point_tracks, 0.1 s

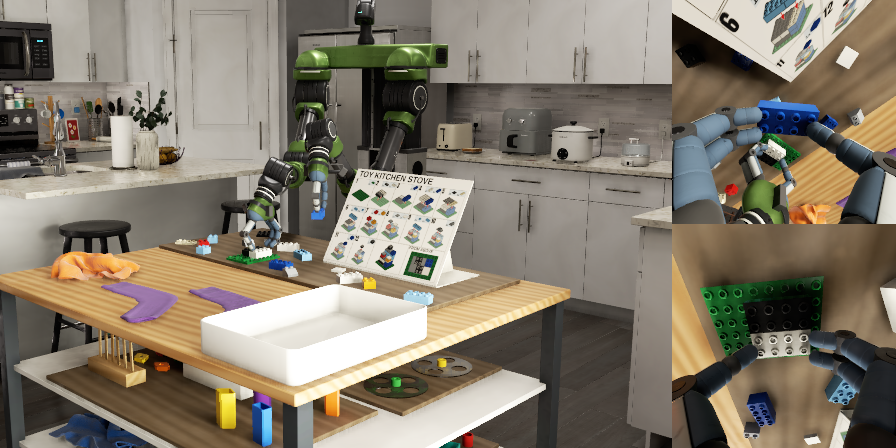R -224 72 2418, 0 99 17, 68 -12 72, 51, tips 0 -35 133, 12 32 131, -12 33 132. L -52 -40 2364, 0 98 18, -11 18 -98, 44, tips 0 31 130, 12 -29 131, -12 -29 131. Base. Camera 1410, 0 -98 -18
0: (259.8, 207.6, 2.398)
1: (251.3, 249.0, 2.393)
2: (269.0, 245.6, 2.444)
3: (0.000, -0.035, 0.133)
4: (0.012, 0.032, 0.131)
5: (-0.012, 0.033, 0.132)
10: (317.2, 168.5, 2.343)
11: (316.0, 211.2, 2.333)
12: (318.8, 207.7, 2.395)
13: (0.000, 0.031, 0.130)
14: (0.012, -0.029, 0.131)
15: (-0.012, -0.029, 0.131)
base: (0.000, 0.000, 0.000)

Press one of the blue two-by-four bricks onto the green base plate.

0: (257.8, 199.4, 2.401)
1: (249.3, 240.7, 2.396)
2: (267.1, 237.6, 2.445)
3: (0.000, -0.034, 0.131)
4: (0.012, 0.032, 0.132)
5: (-0.012, 0.032, 0.132)
10: (317.3, 168.6, 2.343)
11: (316.3, 210.8, 2.340)
12: (318.5, 208.2, 2.388)
13: (0.000, 0.021, 0.126)
14: (0.012, -0.021, 0.128)
15: (-0.012, -0.021, 0.128)
